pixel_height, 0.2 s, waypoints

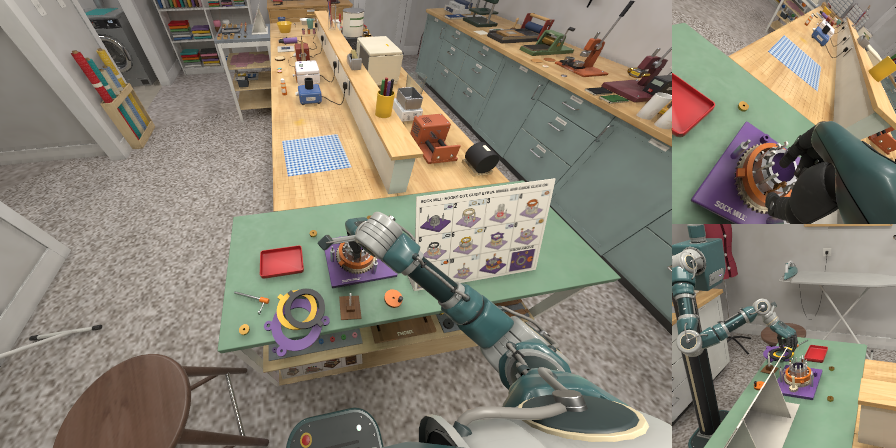R 46 579 396, -1 100 1, -17 -2 98, 20, tips 15 22 124, 15 70 126, 7 44 75, -10 40 67, -21 39 60. Base. Head -10 50. Camera 731, 0 77 64, 100 0 0

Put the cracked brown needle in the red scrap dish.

R360242146500499499496t500501500i500497499m500500500r500500500l500499501 B500500500
